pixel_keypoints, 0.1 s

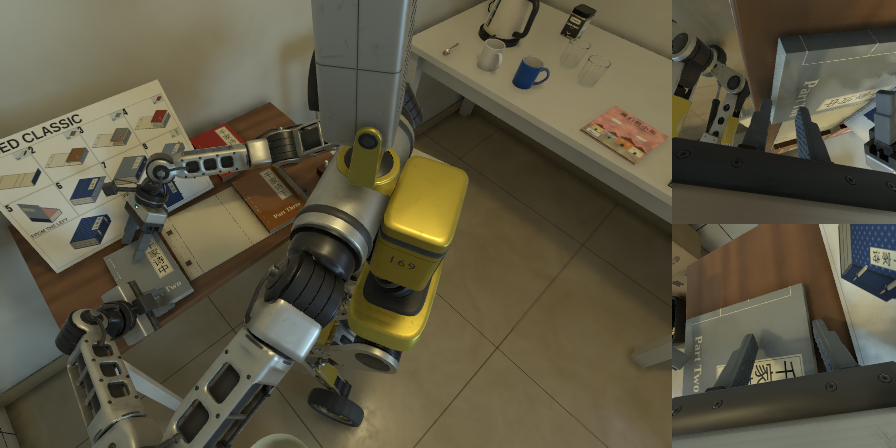R -489 54 891, -44 87 23, -67 -48 56, 63. L -382 168 821, 19 -6 98, -51 -86 5, 28. Base. Camera 821, 6 -57 -82

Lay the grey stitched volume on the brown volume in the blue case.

R316473502307552502294525502 L288632514323594512333622512 B500500500
